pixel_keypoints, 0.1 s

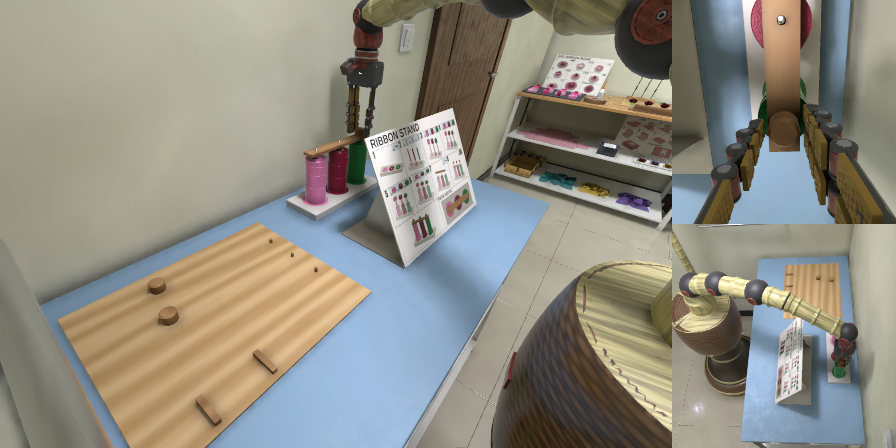R 72 -290 954, -5 83 55, -77 -38 51, 38. Base. Camera 1262, 5 -83 -55

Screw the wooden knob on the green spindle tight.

R527290499533356512513353487 B500500500
